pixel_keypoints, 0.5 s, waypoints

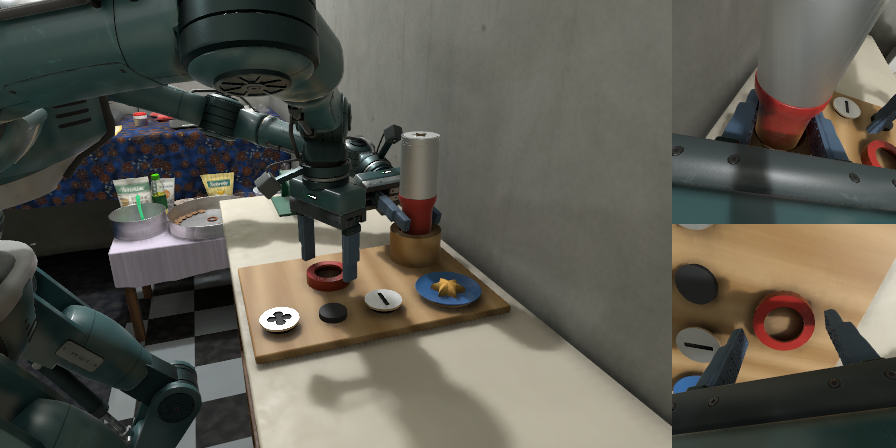R -11 55 671, 2 92 39, -67 -27 69, 81. L 130 -9 716, 43 56 -71, -90 19 -39, 47. Base. Camera 352, -3 -92 -39

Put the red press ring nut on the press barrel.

R489455510515587510470552509 L543434500565496503597486498
